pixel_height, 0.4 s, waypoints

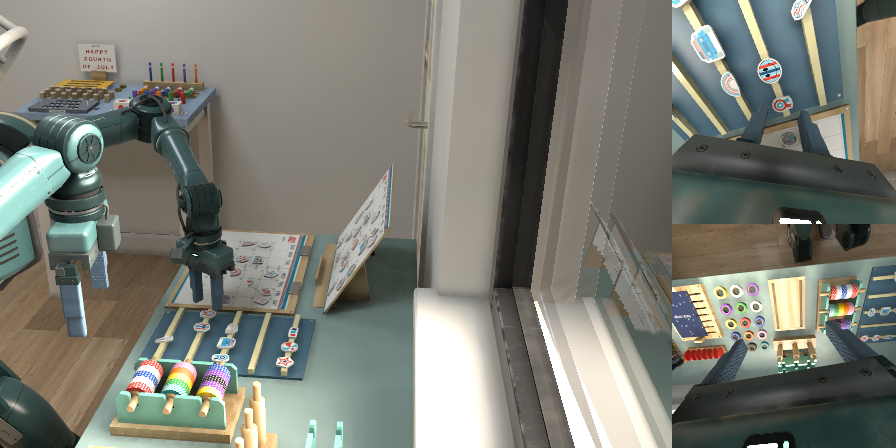R -303 499 870, 0 100 0, -5 0 100, 110. L -238 763 1342, 0 100 1, -80 0 60, 42. Base. Camera 795, 1 41 91, 100 -2 0

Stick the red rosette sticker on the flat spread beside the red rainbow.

R088301295 L205301030500510500500 B500500500
